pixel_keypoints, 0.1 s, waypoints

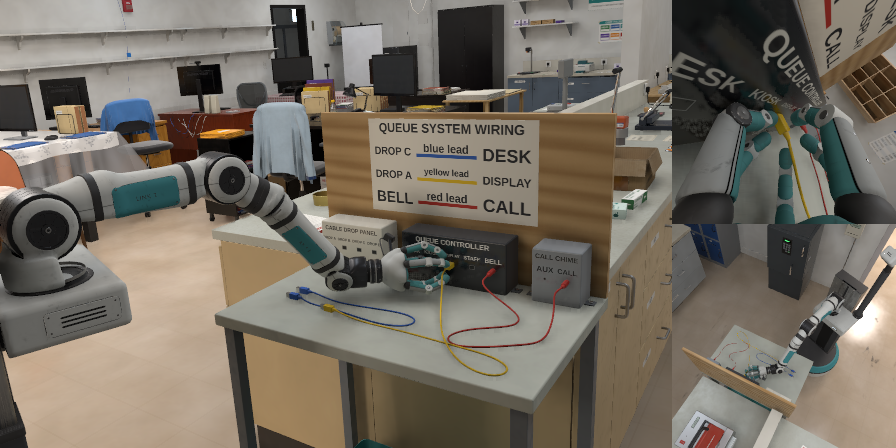R 258 105 1547, 100 -6 3, 5 29 -96, 43, tips 0 -26 146, 25 -8 146, 16 25 146, -17 28 145, -23 -8 146. Base. Camera 1467, -7 -96 -28

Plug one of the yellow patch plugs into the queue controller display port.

R554568500601558498605570503t500499501i501500500m500498500r501495501l497499500 B500501500
